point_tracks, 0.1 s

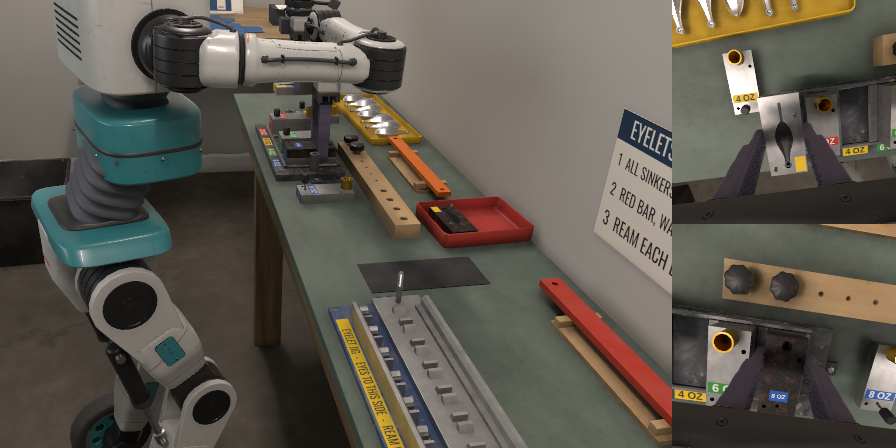R -37 -169 1496, -6 89 45, 23 45 -86, 50. L -98 -348 1698, -6 90 44, 24 44 -87, 50. Base. Camera 566, 6 -89 -44
0: (321.1, 91.8, 1.443)
1: (314.9, 140.2, 1.527)
2: (321.6, 151.4, 1.466)
10: (297.3, 33.1, 1.646)
11: (298.2, 86.3, 1.668)
12: (292.9, 78.8, 1.729)
base: (0.000, 0.000, 0.000)

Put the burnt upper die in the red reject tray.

0: (320.8, 91.3, 1.443)
1: (315.3, 140.6, 1.522)
2: (321.1, 150.0, 1.470)
10: (297.4, 32.7, 1.645)
11: (297.9, 85.3, 1.672)
12: (293.3, 78.9, 1.723)
